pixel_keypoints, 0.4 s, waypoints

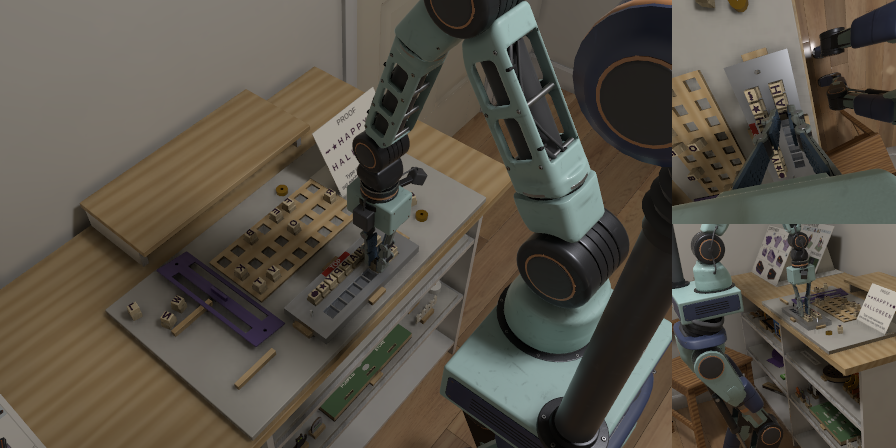R 75 62 1312, 2 65 76, 76 48 -44, 15. Base. Camera 1095, -2 -66 -76

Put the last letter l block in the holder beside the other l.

R541483499529538501550558496 B500500500
